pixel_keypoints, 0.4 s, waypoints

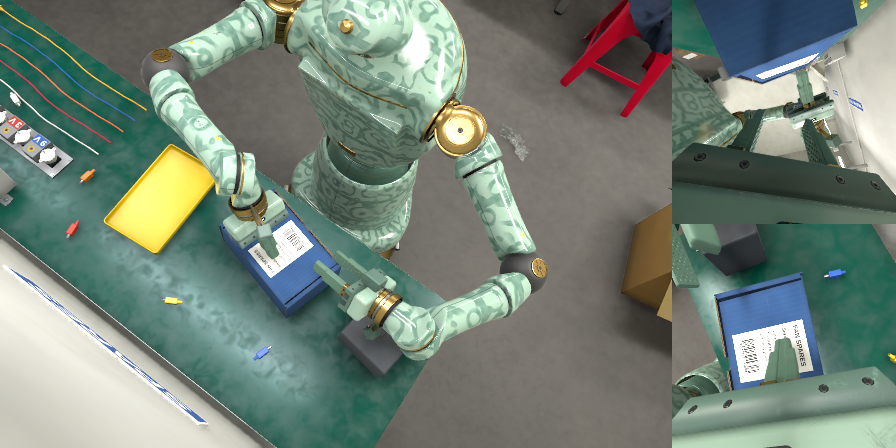R -130 55 1010, 22 68 70, -76 57 -32, 0. L -11 75 961, -73 -57 38, -59 25 -77, 53. Base. Camera 1078, 9 -38 -92

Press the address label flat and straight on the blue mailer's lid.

R428468519450525519440535517 L557637475495588473519566480 B500500500
